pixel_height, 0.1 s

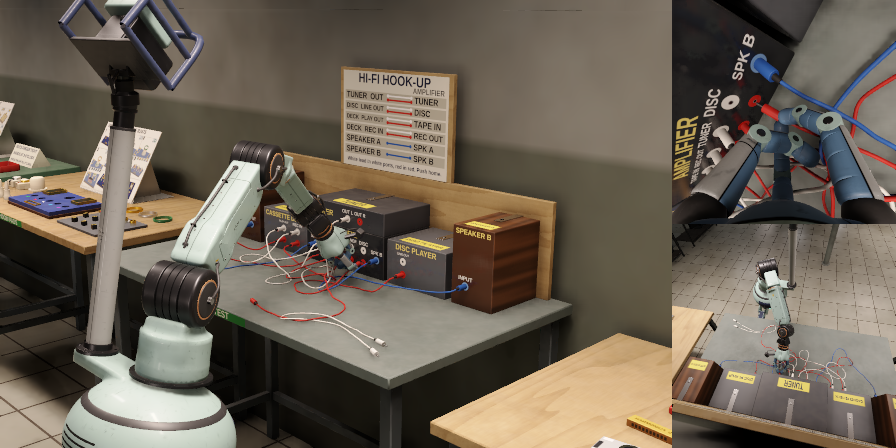R 45 704 2338, 50 75 43, -57 66 -49, 13, tips 0 28 102, 5 -1 141, -10 2 143. Base. Camera 745, 0 24 97, 100 0 0

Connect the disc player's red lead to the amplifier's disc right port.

R352265040499502501497t500500499i486498491m512499495 B500500500
